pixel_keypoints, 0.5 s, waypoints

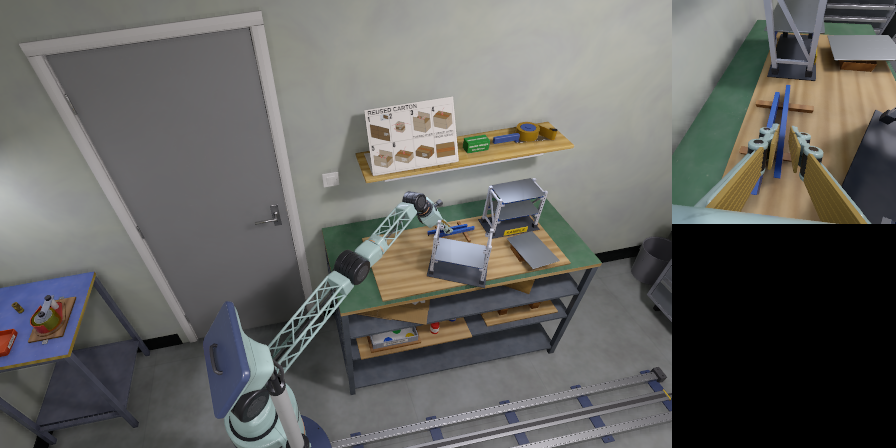R 588 21 2244, 64 39 66, 23 73 -65, 20. Base. Camera 1678, -8 -73 -68

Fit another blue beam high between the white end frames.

R595496508603507509606516509
